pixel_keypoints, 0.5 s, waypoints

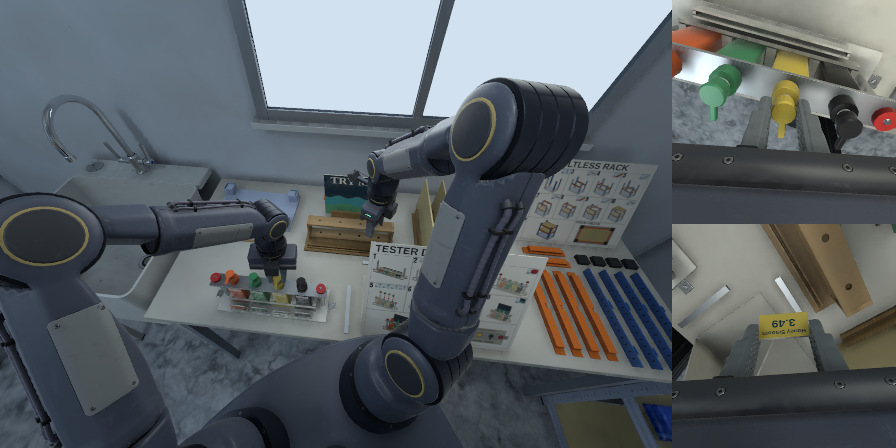R 111 8 741, 0 62 79, 58 -64 50, 47. L -159 145 695, -7 69 72, 100 2 8, 23. Base. Head -25 52. Camera 798, 0 -61 -79

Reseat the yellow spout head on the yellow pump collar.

R543459500532513503542493497 L433533473446574478433574480 E501500
